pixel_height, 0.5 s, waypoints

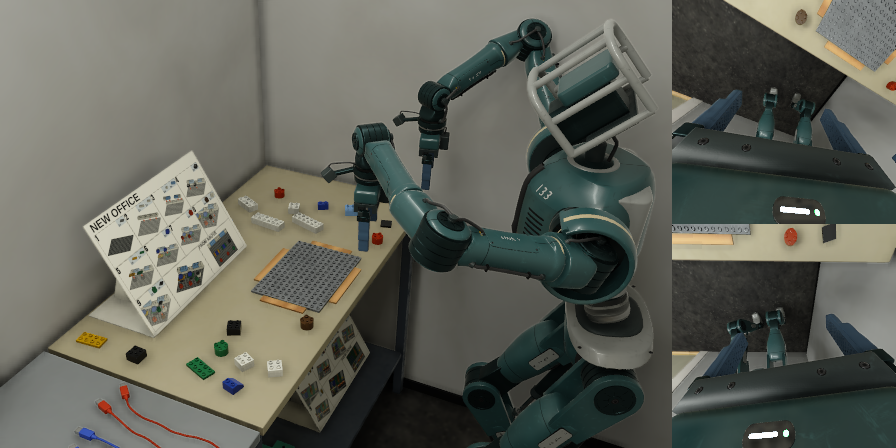R 240 851 1627, 0 100 0, 19 0 98, 110. L 74 806 1285, 0 100 0, 19 0 98, 110. Base. Camera 1103, 0 52 85, 100 -1 0

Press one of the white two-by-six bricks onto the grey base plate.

B511490517
